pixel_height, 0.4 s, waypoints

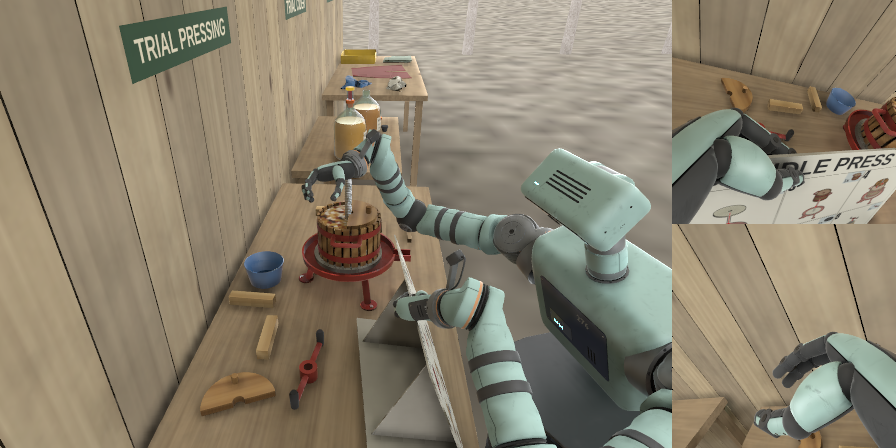R -35 396 836, -14 33 -93, -99 0 14, 34, tips 13 16 104, 20 63 105, 5 63 105. L 135 548 685, 13 48 87, 94 -33 4, 0, tips 13 -32 104, 21 -41 105, 6 -42 105. Base. Camera 816, -1 48 87, 100 2 0

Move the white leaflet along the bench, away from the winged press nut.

R321195420500500500501t500500500i500500500m500499500 L426283313501501508500t505468482i494517491m498514492 B500500500
